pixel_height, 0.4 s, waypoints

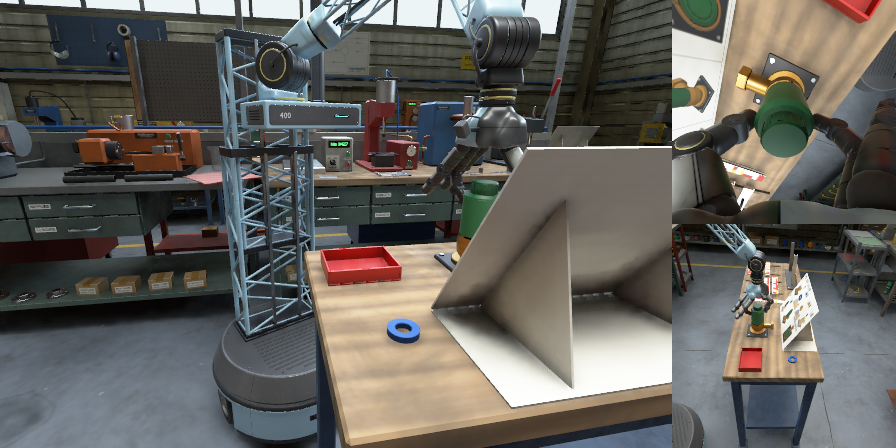R 288 147 627, 0 100 0, -51 0 86, 67, tips 0 -46 169, 30 121 160, 0 44 170, -30 124 157. Camera 287, 0 29 96, 100 0 0

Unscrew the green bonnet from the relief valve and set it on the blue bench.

R482200141500416500483t500522497i500489508m500466493r500488510
